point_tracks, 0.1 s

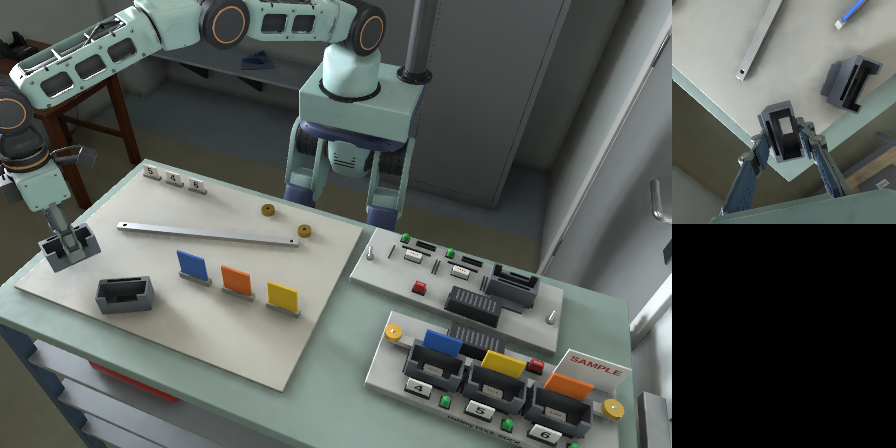R -479 32 876, -5 71 70, 66 55 -52, 43. Base. Camera 1616, 5 -72 -70
0: (42.1, 190.0, 0.792)
1: (60.8, 231.1, 0.892)
2: (73.9, 251.1, 0.860)
base: (0.000, 0.000, 0.000)

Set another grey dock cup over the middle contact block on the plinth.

0: (55.7, 172.8, 0.768)
1: (73.5, 218.9, 0.865)
2: (87.0, 235.1, 0.839)
